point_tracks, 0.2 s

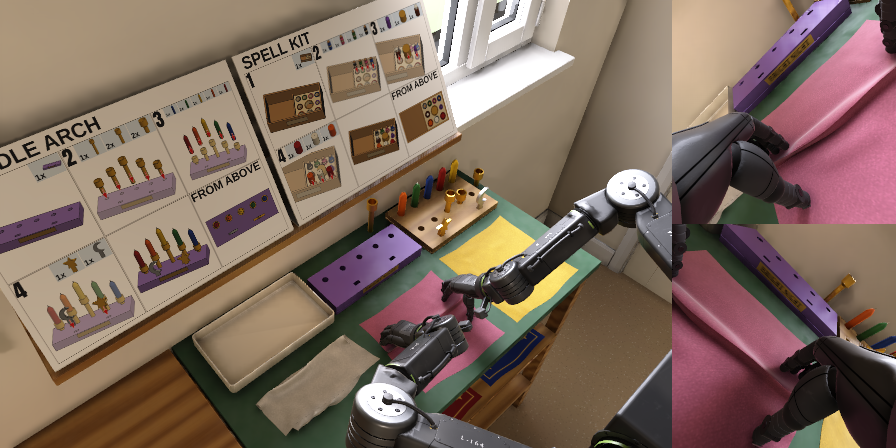R 289 196 1311, -1 69 72, -65 -55 52, 67, tips 12 0 106, 17 77 107, 3 84 106, -10 81 102, -24 82 89. L 155 278 1230, 0 69 72, 65 55 -53, 52, tips 12 -10 107, 17 -74 108, 3 -77 105, -11 -81 103, -23 -80 90. Base. Camera 1091, 0 -70 -72
0: (465.4, 273.9, 1.224)
1: (470.9, 317.3, 1.288)
2: (442.7, 294.2, 1.334)
3: (0.012, 0.000, 0.106)
4: (0.017, 0.077, 0.107)
5: (0.003, 0.084, 0.106)
6: (-0.010, 0.081, 0.102)
7: (-0.024, 0.082, 0.089)
10: (409.7, 317.1, 1.143)
11: (416.3, 358.9, 1.210)
12: (393.2, 337.3, 1.249)
13: (0.012, -0.010, 0.107)
14: (0.017, -0.074, 0.108)
15: (0.003, -0.077, 0.105)
16: (-0.011, -0.081, 0.103)
17: (-0.023, -0.080, 0.090)
base: (0.000, 0.000, 0.000)

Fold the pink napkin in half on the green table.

0: (464.3, 274.5, 1.229)
1: (462.4, 311.7, 1.304)
2: (449.2, 300.9, 1.326)
3: (0.014, 0.035, 0.104)
4: (0.017, 0.061, 0.106)
5: (0.003, 0.073, 0.106)
6: (-0.010, 0.078, 0.102)
7: (-0.024, 0.079, 0.090)
10: (408.3, 317.5, 1.147)
11: (412.6, 357.0, 1.218)
12: (394.1, 339.7, 1.248)
13: (0.013, -0.013, 0.107)
14: (0.017, -0.075, 0.107)
15: (0.003, -0.079, 0.105)
16: (-0.011, -0.079, 0.103)
17: (-0.024, -0.080, 0.089)
